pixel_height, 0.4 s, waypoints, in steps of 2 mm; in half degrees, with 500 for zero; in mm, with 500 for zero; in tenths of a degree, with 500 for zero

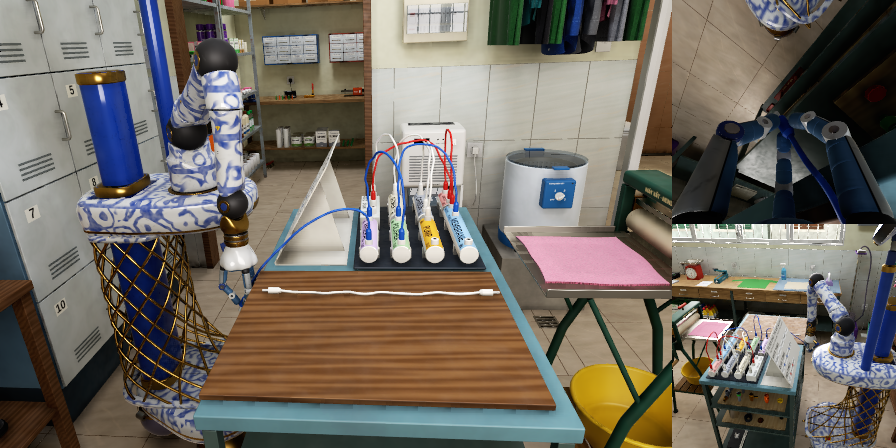R -261 601 1015, 0 100 -9, 100 1 8, 14, tips 0 -14 147, 13 7 147, -14 8 147. Base. Camera 1345, -1 37 93, 100 4 0

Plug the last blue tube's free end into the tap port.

R242298372500500500493t500522487i471484478m528484479 B500500500
